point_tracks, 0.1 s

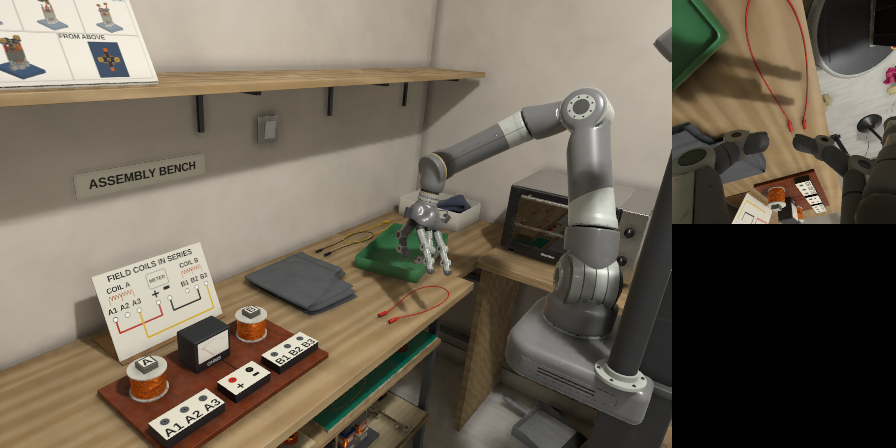R 220 105 1421, -23 96 18, 45 27 -85, 28, tips 0 -30 157, 30 125 157, 0 21 160, -30 125 157. Base. Camera 743, 5 -93 -36
0: (421.0, 219.5, 1.399)
1: (405.5, 256.0, 1.441)
2: (415.0, 261.4, 1.401)
3: (0.000, -0.030, 0.157)
4: (0.030, 0.125, 0.157)
5: (0.000, 0.021, 0.160)
6: (-0.030, 0.125, 0.157)
base: (0.000, 0.000, 0.000)

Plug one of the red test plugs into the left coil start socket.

0: (412.0, 230.5, 1.393)
1: (397.0, 268.4, 1.422)
2: (407.3, 272.7, 1.391)
3: (0.000, -0.024, 0.158)
4: (0.030, 0.124, 0.157)
6: (-0.030, 0.124, 0.157)
